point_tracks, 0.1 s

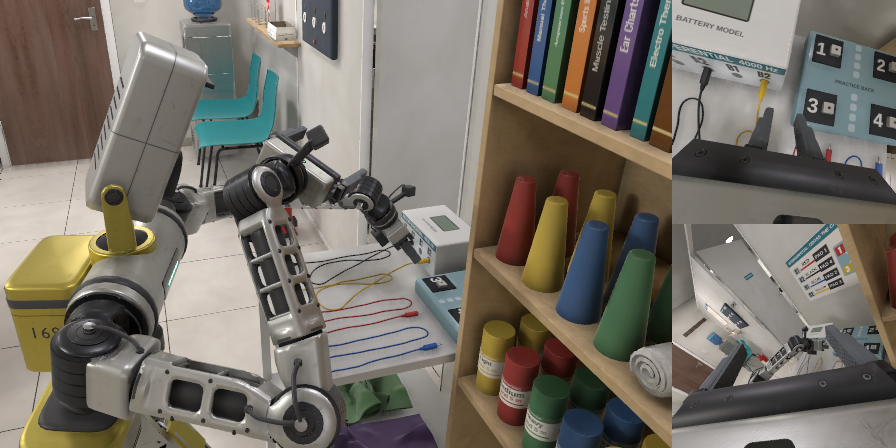R -11 -109 959, 46 -33 82, 79 58 -21, 110. L 178 70 1426, 54 65 52, 30 43 -85, 30. Base. Camera 1635, 1 -89 -45
0: (288.1, 174.1, 0.860)
1: (296.2, 131.1, 0.972)
2: (360.8, 177.1, 0.945)
10: (385.2, 219.2, 1.363)
11: (415.2, 257.9, 1.405)
12: (406.6, 247.9, 1.448)
base: (0.000, 0.000, 0.000)

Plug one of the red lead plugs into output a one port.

0: (288.2, 174.1, 0.860)
1: (296.3, 131.1, 0.972)
2: (360.9, 177.1, 0.945)
10: (378.2, 230.3, 1.319)
11: (409.3, 269.9, 1.361)
12: (400.5, 259.3, 1.403)
